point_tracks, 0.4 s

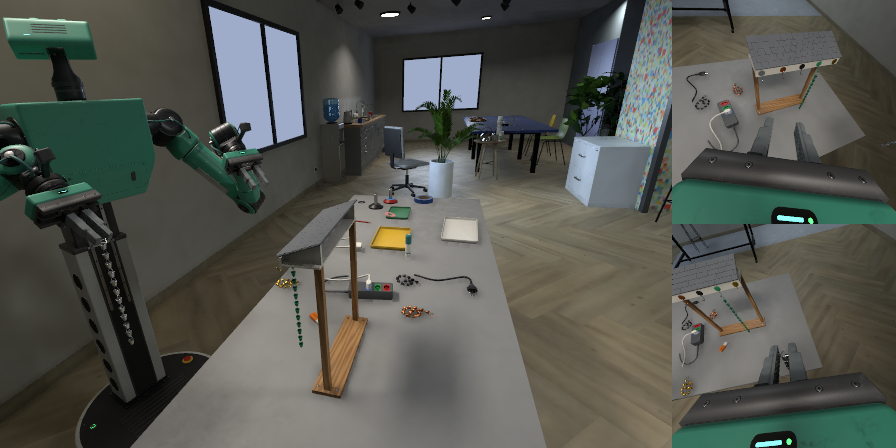R -461 23 673, 76 64 -6, -36 34 -87, 13. L -226 -118 1009, 59 74 -32, -71 28 -64, 32. Base. Camera 1433, -5 -93 -35
0: (55.1, 195.5, 0.680)
1: (107.0, 231.6, 0.687)
2: (90.6, 238.0, 0.658)
10: (237.5, 154.8, 1.048)
11: (250.2, 184.5, 0.992)
12: (265.2, 180.9, 1.026)
base: (0.000, 0.000, 0.000)

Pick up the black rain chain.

0: (55.1, 195.7, 0.679)
1: (105.5, 232.4, 0.684)
2: (92.3, 237.6, 0.660)
10: (237.6, 154.9, 1.047)
11: (250.2, 184.6, 0.992)
12: (265.2, 180.9, 1.025)
base: (0.004, 0.122, -0.153)
